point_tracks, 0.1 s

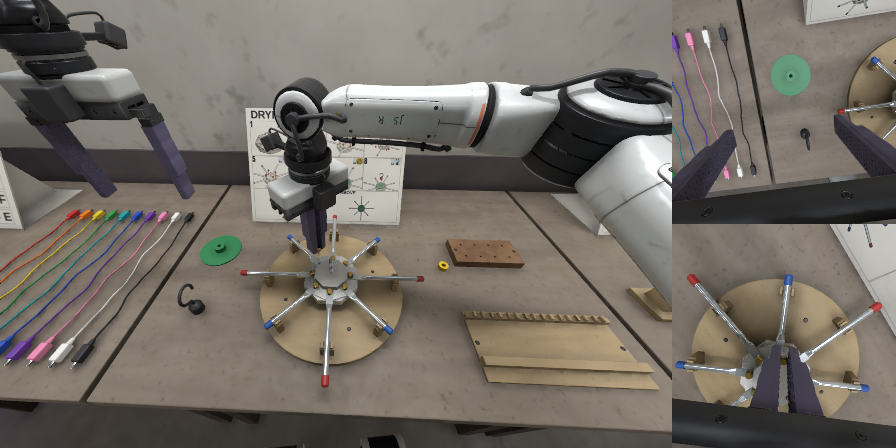R -41 41 463, 0 73 69, 74 -47 49, 9. L -321 -59 377, 0 73 68, 100 2 -3, 128. Base. Camera 1223, 0 -73 -68
0: (310.9, 196.1, 0.381)
1: (309.5, 246.7, 0.456)
2: (320.6, 239.5, 0.470)
10: (91.8, 111.6, 0.295)
11: (187.7, 188.8, 0.375)
12: (101.8, 186.9, 0.379)
base: (0.000, 0.000, 0.000)

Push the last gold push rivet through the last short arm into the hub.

0: (311.3, 203.6, 0.383)
1: (311.4, 251.7, 0.460)
2: (319.1, 246.6, 0.471)
10: (92.1, 111.3, 0.295)
11: (187.9, 188.5, 0.375)
12: (102.0, 186.7, 0.379)
